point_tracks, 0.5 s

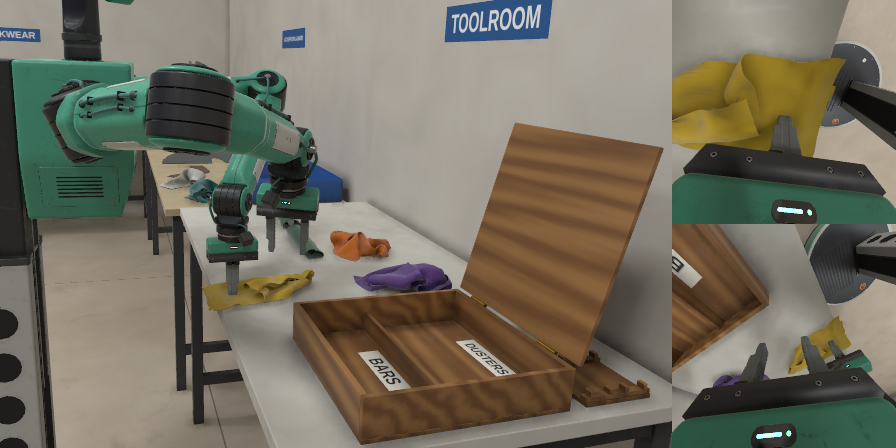R -94 42 1246, -5 87 49, -99 -9 6, 50. L -239 150 1484, -3 97 24, -95 5 -32, 0. Base. Camera 1378, 4 -97 -24
0: (287.4, 189.3, 1.188)
1: (304.2, 246.7, 1.244)
2: (268.6, 243.2, 1.248)
10: (231.1, 237.9, 1.455)
11: (227.1, 288.4, 1.481)
12: (235.8, 287.7, 1.487)
base: (0.000, 0.000, 0.000)

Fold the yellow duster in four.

0: (287.4, 189.2, 1.188)
1: (304.3, 246.6, 1.244)
2: (268.7, 243.1, 1.248)
10: (227.7, 232.8, 1.451)
11: (223.4, 283.5, 1.477)
12: (232.1, 282.9, 1.483)
